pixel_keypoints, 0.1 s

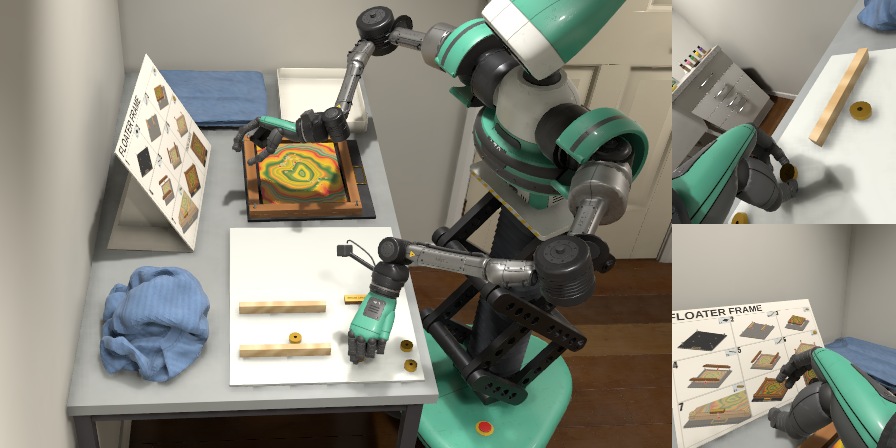R -208 -163 1998, -70 70 12, -65 -70 30, 34, tips 15 23 124, 24 72 125, 6 72 125, -10 40 66, -21 39 60. L 46 256 1717, -8 77 63, 41 -55 72, 10, tips 15 -29 124, 15 -63 125, 6 -44 68, -10 -40 60, -21 -40 55. Base. Camera 1300, 7 -77 -63

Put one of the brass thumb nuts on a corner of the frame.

R445338500415403501403384500t500500500i500500500r500500500l500500500 L528627500524685498520695502t501488497i502510497m500500497r500499497l500499498 B500500500
